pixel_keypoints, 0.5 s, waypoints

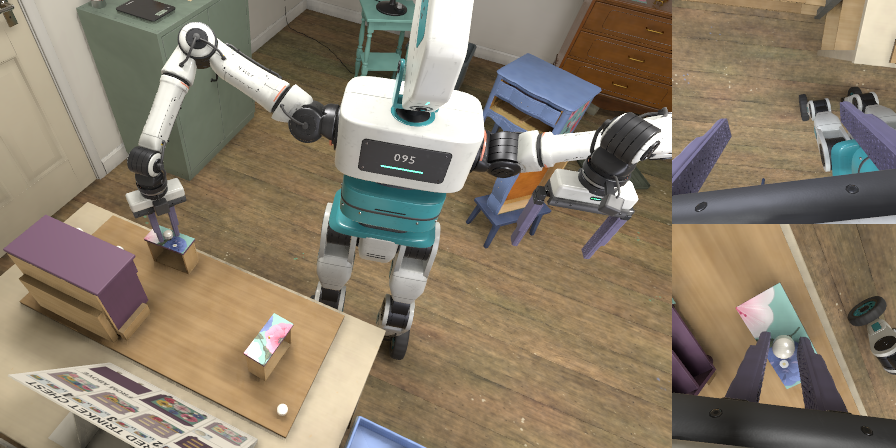R -458 26 1206, -9 65 75, 84 -36 41, 32. L 420 39 860, -8 65 75, -98 -18 4, 128. Base. Camera 1106, 8 -65 -75

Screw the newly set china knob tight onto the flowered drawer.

R323469500331524495334503505 L744465500 B500500500
